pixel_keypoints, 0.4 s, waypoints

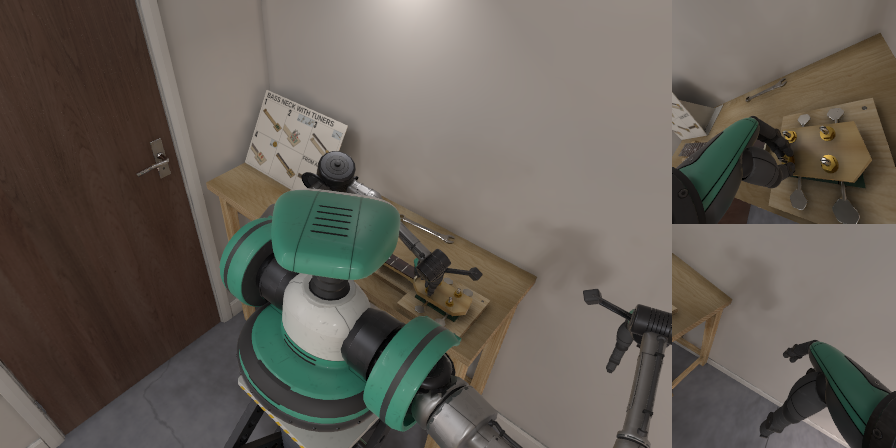R 582 253 935, 1 76 65, 67 -49 56, 96, tips 15 -11 123, 24 105 124, 6 105 125, -10 40 66, -21 39 59. L 263 178 1272, -1 75 66, -21 64 -74, 8, tips 15 -35 125, 23 -57 125, 6 -60 125, -10 -43 56, -22 -42 51. Base. Camera 1890, 0 -76 -65

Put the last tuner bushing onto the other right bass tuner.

R807627501772710501791656501t500499500i500501500m500501500r500500500l500500500 L599550502590597507595594496t499479492i499505498m500515493r500501500l500500500 B500500500
